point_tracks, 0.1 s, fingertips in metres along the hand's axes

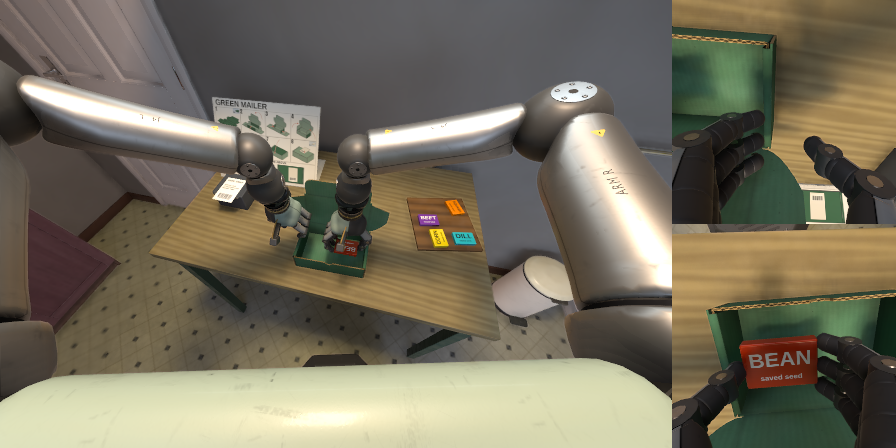R 29 59 660, -3 60 80, -98 -18 9, 63, tips 0 -44 145, 23 37 147, 0 37 146, -23 36 146. L -131 6 674, 5 37 93, -98 -16 12, 36, tips 0 28 145, 23 -26 147, 0 -26 147, -23 -26 146. Base. Camera 1461, 0 -59 -80
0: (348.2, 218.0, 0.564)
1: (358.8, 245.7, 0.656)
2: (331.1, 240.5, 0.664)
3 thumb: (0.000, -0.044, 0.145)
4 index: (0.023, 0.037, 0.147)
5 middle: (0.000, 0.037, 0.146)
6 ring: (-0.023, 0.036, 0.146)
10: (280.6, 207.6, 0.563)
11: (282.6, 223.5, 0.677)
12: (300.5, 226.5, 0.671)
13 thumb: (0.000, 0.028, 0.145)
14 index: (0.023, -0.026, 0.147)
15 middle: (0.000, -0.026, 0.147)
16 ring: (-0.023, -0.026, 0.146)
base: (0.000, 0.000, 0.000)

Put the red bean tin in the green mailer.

0: (341.1, 222.1, 0.591)
1: (349.7, 247.5, 0.684)
2: (327.9, 243.4, 0.690)
3 thumb: (0.000, -0.030, 0.144)
4 index: (0.023, 0.031, 0.146)
5 middle: (0.000, 0.030, 0.146)
6 ring: (-0.023, 0.030, 0.146)
10: (280.9, 207.6, 0.563)
11: (282.9, 223.4, 0.678)
12: (300.6, 226.5, 0.671)
13 thumb: (0.000, 0.027, 0.145)
